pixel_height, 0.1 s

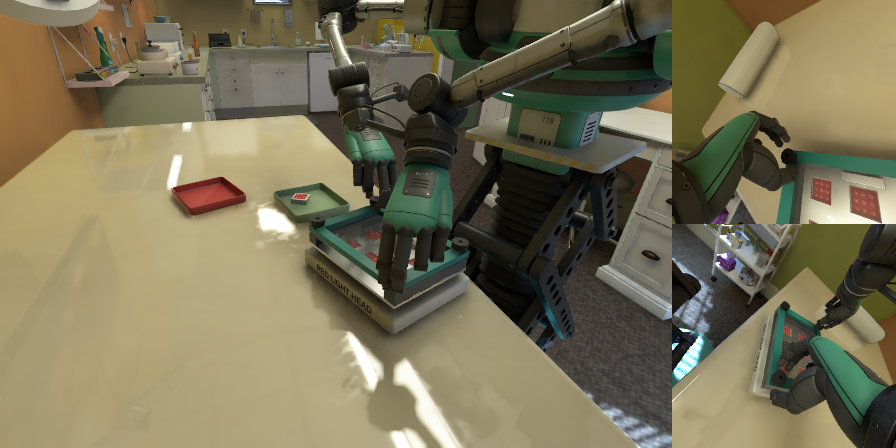R 76 282 630, 0 100 -1, 35 -1 -94, 36, tips 15 21 124, 24 72 126, 6 72 125, -10 40 66, -21 39 60. L 83 282 398, 0 100 0, 34 0 94, 37, tips 15 -21 124, 23 -73 125, 7 -73 125, -10 -40 66, -21 -40 59. Base. Camera 380, 0 47 88, 100 -1 0

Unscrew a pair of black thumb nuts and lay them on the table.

R375197097500504500501t500500500i500500500m500499501r500500500l500500500 L397270097500511500499t499500500i500499500m500500500r500500500l500500500 B500500500
